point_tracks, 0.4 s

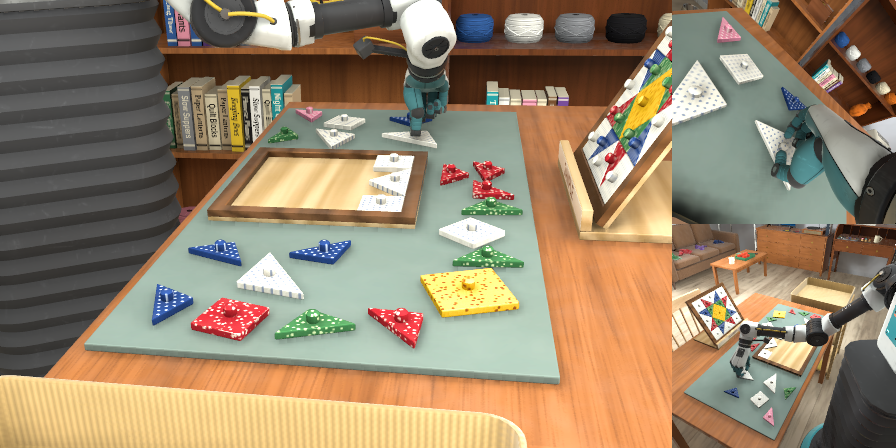R 140 -158 1370, 2 92 39, 8 -39 92, 11, tips 18 29 107, 18 66 108, 6 43 74, -10 40 66, -21 39 60. Base. Camera 414, -3 -92 -39
0: (415.6, 65.4, 1.323)
1: (414.5, 136.0, 1.356)
2: (414.2, 131.0, 1.384)
3: (0.018, 0.029, 0.107)
4: (0.018, 0.066, 0.108)
5: (0.006, 0.043, 0.074)
6: (-0.010, 0.040, 0.066)
7: (-0.021, 0.039, 0.060)
base: (0.000, 0.000, 0.000)

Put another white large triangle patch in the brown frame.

0: (415.3, 69.5, 1.326)
1: (414.4, 139.8, 1.359)
2: (414.1, 134.8, 1.387)
3: (0.017, 0.031, 0.107)
4: (0.018, 0.063, 0.108)
5: (0.006, 0.044, 0.074)
